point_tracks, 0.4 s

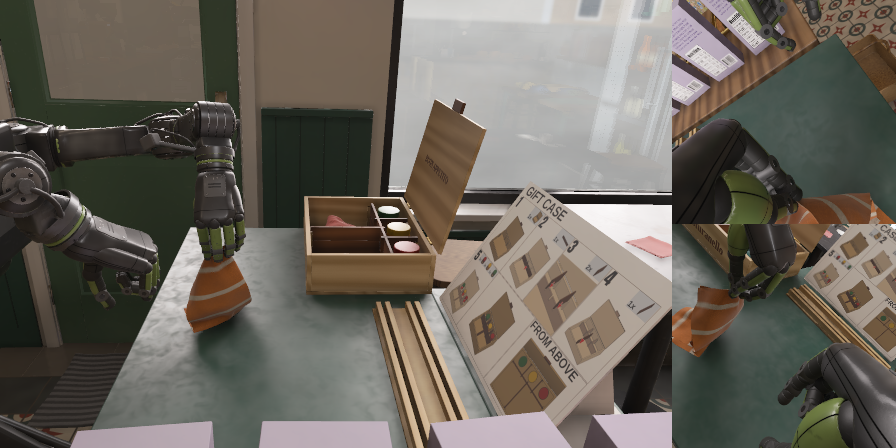R -283 98 684, -13 84 52, 87 -16 47, 19, tips 15 23 124, 15 71 126, 6 44 74, -10 41 66, -22 39 59. L -213 50 855, -6 86 51, -21 -51 83, 0, tips 11 -41 125, 21 -46 124, 4 -51 127, -13 -48 121, -28 -49 109. Base. Camera 1347, 4 -92 -38
0: (118.6, 220.7, 0.622)
1: (111.6, 298.5, 0.675)
2: (142.3, 292.0, 0.694)
3: (0.015, 0.023, 0.124)
4: (0.015, 0.071, 0.126)
5: (0.006, 0.044, 0.074)
6: (-0.010, 0.041, 0.066)
7: (-0.022, 0.039, 0.059)
10: (205.3, 189.4, 0.794)
11: (209.9, 249.2, 0.863)
12: (209.9, 255.7, 0.847)
13: (0.011, -0.041, 0.125)
14: (0.021, -0.046, 0.124)
15: (0.004, -0.051, 0.127)
16: (-0.013, -0.048, 0.121)
17: (-0.028, -0.049, 0.109)
base: (0.000, 0.000, 0.000)

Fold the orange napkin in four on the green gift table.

0: (118.8, 220.7, 0.622)
1: (111.6, 298.5, 0.675)
2: (142.5, 292.0, 0.694)
3: (0.015, 0.022, 0.124)
4: (0.015, 0.070, 0.126)
6: (-0.010, 0.040, 0.066)
7: (-0.021, 0.039, 0.059)
10: (206.1, 203.8, 0.787)
11: (210.3, 262.9, 0.856)
12: (210.5, 269.8, 0.839)
13: (0.017, -0.062, 0.117)
14: (0.019, -0.039, 0.121)
15: (0.005, -0.042, 0.123)
16: (-0.013, -0.047, 0.121)
